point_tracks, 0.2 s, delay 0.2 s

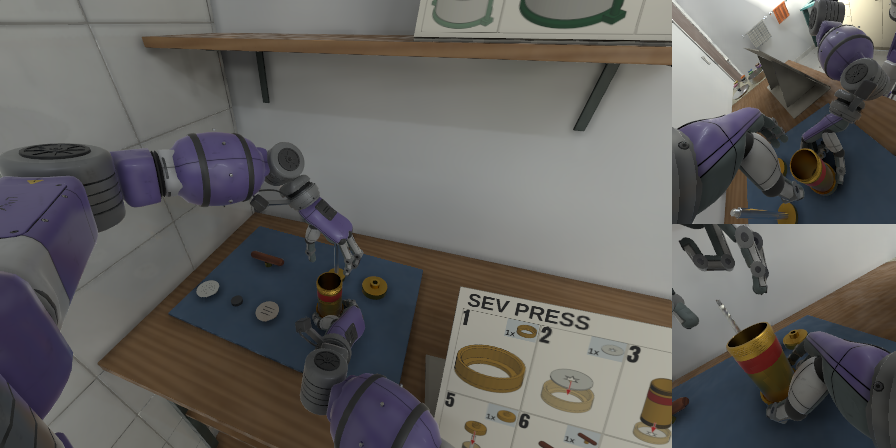R -12 202 647, -41 2 91, 87 -30 39, 39, tips 15 11 124, 16 85 125, 7 45 62, -10 43 55. L -12 80 581, 0 80 59, -92 -24 32, 67, tips 16 -5 125, 24 -87 125, 5 -86 125, -10 -42 61. Base. Camera 574, 0 -80 -59
0: (354.0, 325.4, 0.537)
1: (318.7, 314.5, 0.635)
2: (340.9, 303.9, 0.659)
3: (0.015, 0.011, 0.124)
4: (0.016, 0.085, 0.125)
5: (0.007, 0.045, 0.062)
6: (-0.010, 0.043, 0.055)
10: (328.6, 214.2, 0.509)
11: (311.2, 255.3, 0.595)
12: (348.8, 266.9, 0.567)
13: (0.016, -0.005, 0.125)
14: (0.024, -0.087, 0.125)
15: (0.005, -0.086, 0.125)
16: (-0.010, -0.042, 0.061)
base: (0.000, 0.000, 0.000)

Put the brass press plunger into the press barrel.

0: (354.0, 325.5, 0.538)
1: (321.6, 313.2, 0.638)
2: (338.1, 305.3, 0.656)
3: (0.016, 0.038, 0.120)
4: (0.018, 0.056, 0.121)
5: (0.007, 0.044, 0.063)
10: (331.9, 191.6, 0.528)
11: (312.8, 242.3, 0.593)
12: (351.9, 236.8, 0.607)
13: (0.015, -0.005, 0.125)
15: (0.005, -0.087, 0.125)
16: (-0.010, -0.041, 0.066)
